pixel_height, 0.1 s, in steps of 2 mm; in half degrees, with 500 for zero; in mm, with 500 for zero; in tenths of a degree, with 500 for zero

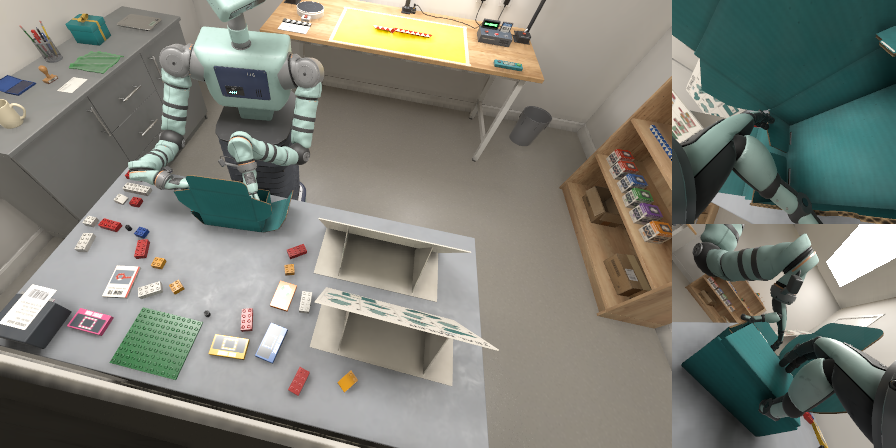R -417 862 686, 55 80 -24, 81 -58 -10, 50, tips 12 8 104, 18 70 105, 4 71 105. L -241 881 704, 1 100 -2, -42 3 91, 81, tips 13 31 89, 18 -110 90, 3 -111 91. Base. Camera 1741, 6 82 57, 100 -7 0

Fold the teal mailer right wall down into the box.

R206199438501500512500t500500500i500499500m500500500 L252200429501500501500t501500500i500499499m501503502 B500500500
